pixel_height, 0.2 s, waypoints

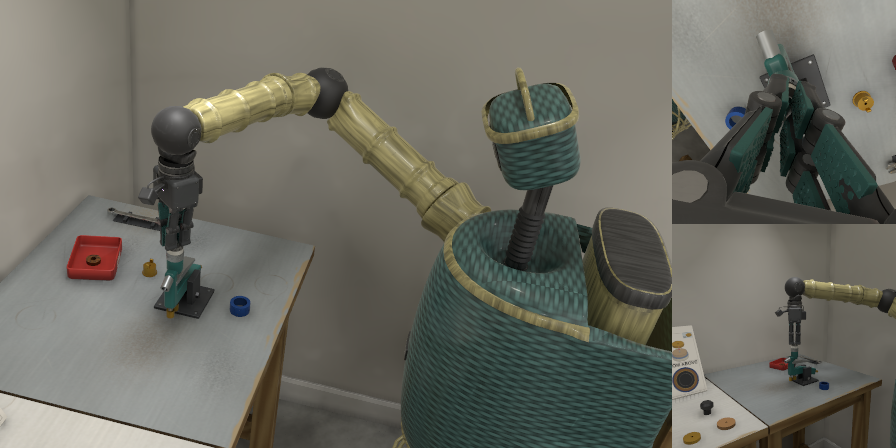R -207 830 1190, 0 100 1, -64 -1 77, 6. Camera 1033, 7 54 84, 99 -13 0

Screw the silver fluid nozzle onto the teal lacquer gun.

R174237200500500500494
